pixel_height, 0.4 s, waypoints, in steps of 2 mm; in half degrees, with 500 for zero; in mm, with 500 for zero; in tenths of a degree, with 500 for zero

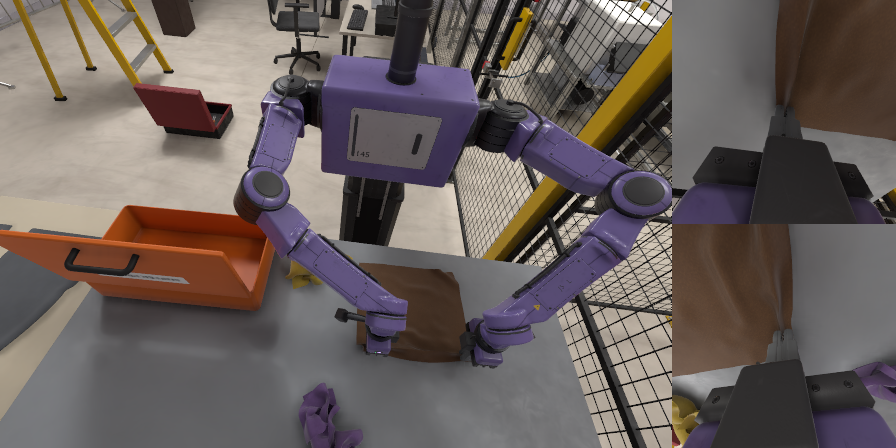R 127 793 244, 0 100 0, -9 0 -100, 3. L 364 793 223, -1 100 0, 9 0 100, 3. Base. Camera 1657, 4 78 62, 100 -4 0

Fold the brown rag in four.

R372334446501499500502 L469344446500500499502 B500500499
